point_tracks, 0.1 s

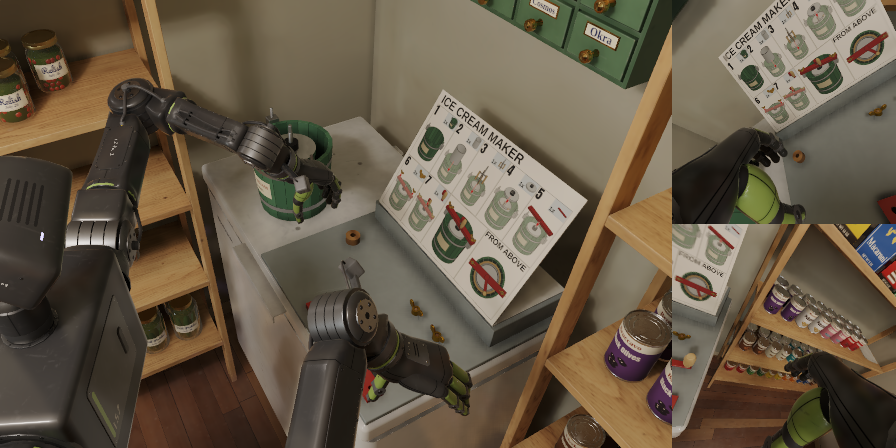R 111 236 826, 0 73 69, 100 -5 5, 96, tips 15 -12 123, 21 106 124, 4 106 125, -13 107 122, -28 104 102. L -39 -30 1202, 0 71 70, -80 42 -42, 65, tips 15 -6 124, 21 -87 125, 4 -86 126, -13 -87 122, -27 -89 109. Base. Camera 1852, 0 -73 -69
0: (423.0, 340.2, 0.743)
1: (373.2, 393.3, 0.823)
2: (455.1, 388.2, 0.828)
3: (0.015, -0.012, 0.123)
4: (0.021, 0.106, 0.124)
5: (0.004, 0.106, 0.125)
6: (-0.013, 0.107, 0.122)
7: (-0.028, 0.104, 0.102)
10: (314.3, 162.2, 1.118)
11: (298.6, 217.0, 1.184)
12: (332.6, 200.0, 1.220)
13: (0.015, -0.006, 0.124)
14: (0.021, -0.087, 0.125)
15: (0.004, -0.086, 0.126)
16: (-0.013, -0.087, 0.122)
17: (-0.027, -0.089, 0.109)
base: (0.000, 0.000, 0.000)

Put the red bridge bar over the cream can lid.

0: (423.4, 340.5, 0.743)
1: (373.5, 393.5, 0.823)
2: (455.3, 388.5, 0.829)
10: (321.5, 193.2, 1.100)
11: (305.2, 247.1, 1.166)
12: (340.4, 229.7, 1.201)
14: (0.021, -0.087, 0.126)
17: (-0.028, -0.088, 0.110)
base: (0.000, 0.000, -0.001)
